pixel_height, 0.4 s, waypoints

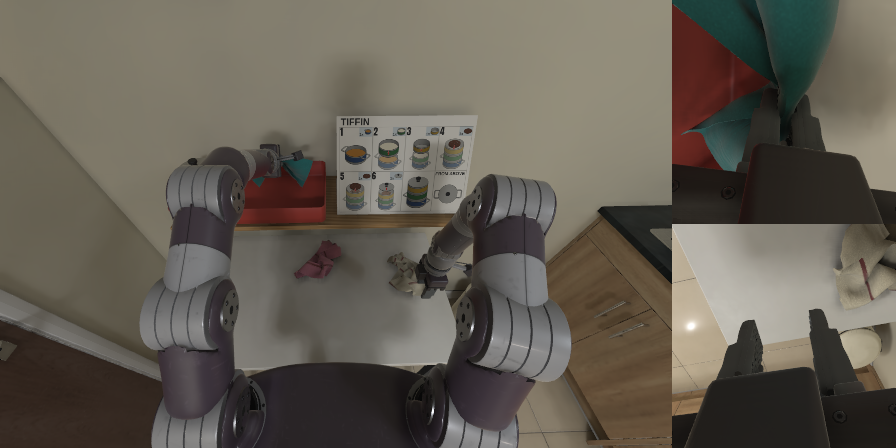R 277 719 374, 1 100 0, 0 0 100, 40. L -195 482 720, -1 53 85, 0 -85 53, 12. Base. Head 0 48. Camera 953, 0 74 67, 100 0 0

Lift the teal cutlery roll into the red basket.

R423287234500500500500 L278160464502500500497 B500500500
